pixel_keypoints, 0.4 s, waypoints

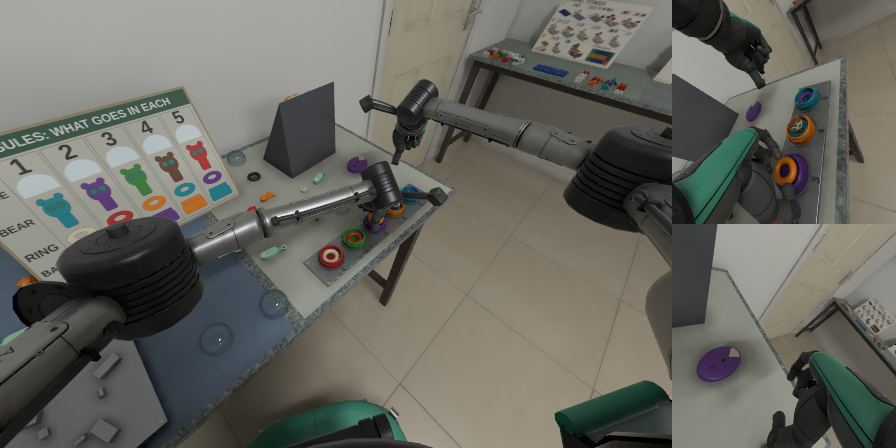R 167 -188 711, -3 65 76, 28 -72 63, 29, tips 16 16 107, 16 77 108, 6 44 74, -10 40 66, -22 39 60. L 93 -10 628, -3 65 76, -11 75 -65, 22, tips 17 -21 107, 17 -72 108, 6 -44 65, -10 -42 58, -22 -41 53. Base. Head -14 42. Camera 489, 3 -65 -76

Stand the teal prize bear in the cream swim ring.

R569336500557405504560392496t500500500i500500500m500500500r500500500l500500500 L545436500537504496537481504t499505500i499494500m500500506r500502503l500501502 B500500500 E503498
